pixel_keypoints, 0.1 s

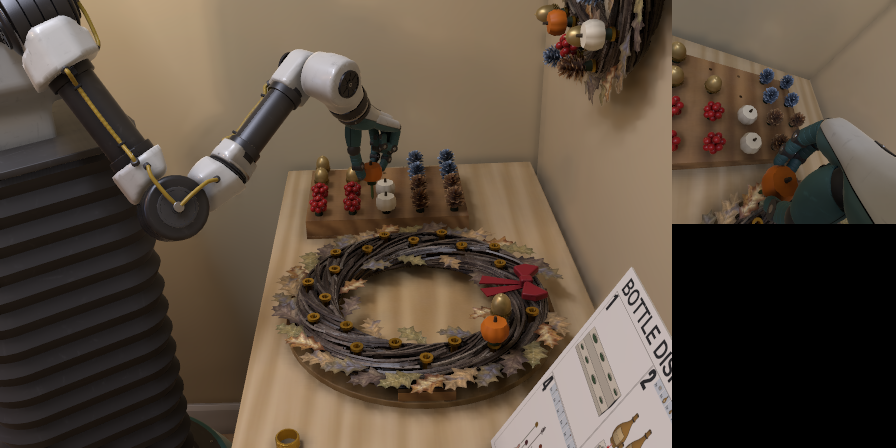R 58 -99 1410, 6 88 47, 60 -41 68, 31, tips 16 25 124, 23 71 125, 5 72 125, -10 42 56, -22 41 51. Base. Camera 721, -6 -88 -47

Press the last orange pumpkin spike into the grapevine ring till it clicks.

R526329465522435470534423463t503533487i498483496m500482494r500499501l501500501 B500500500
